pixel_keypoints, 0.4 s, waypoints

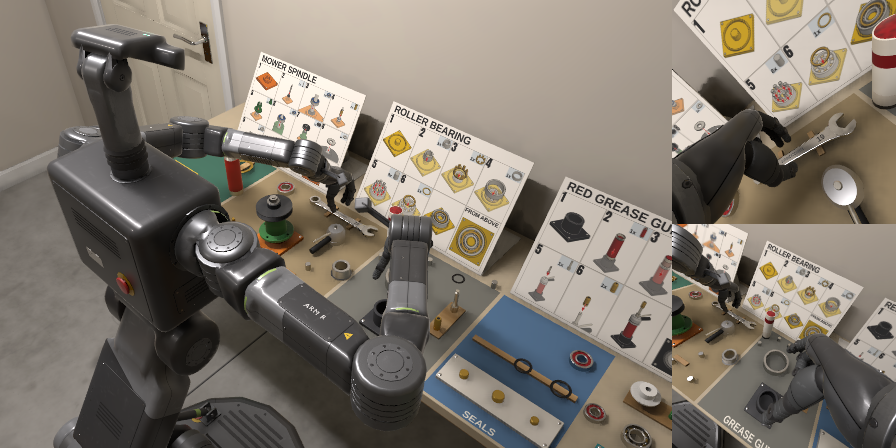R 113 67 1228, -29 59 75, 52 -56 64, 70, tips 15 -11 123, 15 105 124, 7 43 74, -10 40 66, -21 39 59. L 10 -53 1591, 1 76 65, -67 48 -56, 31, tips 15 -24 124, 24 -70 125, 6 -70 125, -10 -40 66, -21 -39 60. Base. Camera 1054, 0 -76 -65

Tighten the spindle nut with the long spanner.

R575495500542568498564526502t500499499i500499500m499500500r500500500l500500500 L508423504502483506512471503t500500500i500501500m500500500r500501501l500501500 B500500500
